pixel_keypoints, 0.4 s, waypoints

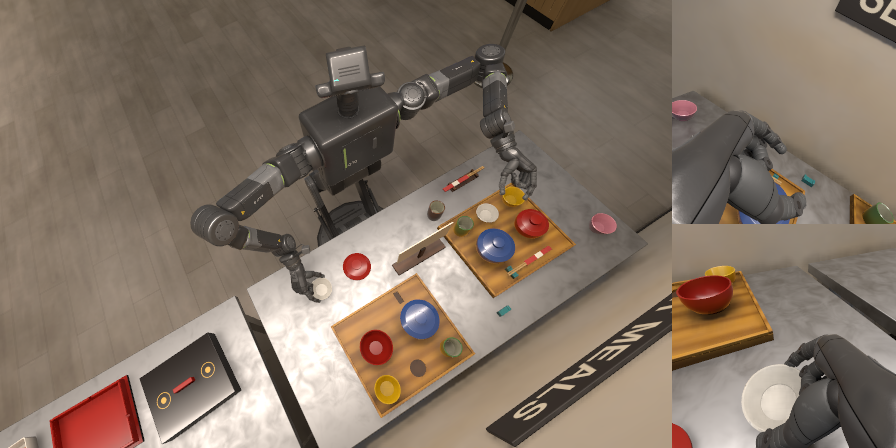R -61 243 1182, 67 39 63, -15 91 -39, 54, tips 14 -1 125, 15 91 126, 6 45 63, -10 41 57, -22 41 51. L 545 -94 962, -22 97 14, -95 -25 21, 32, tips 15 -14 124, 15 -79 125, 6 -44 74, -10 -40 66, -21 -39 60. Base. Camera 1215, -10 -41 -91

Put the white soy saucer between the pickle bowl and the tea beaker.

R458581501482582498480605503t501510501i500489500m500500500r500502499l501499500 L686393498663448499685455497t500500500i500500500m500500500r500500500l500500500 B465436601
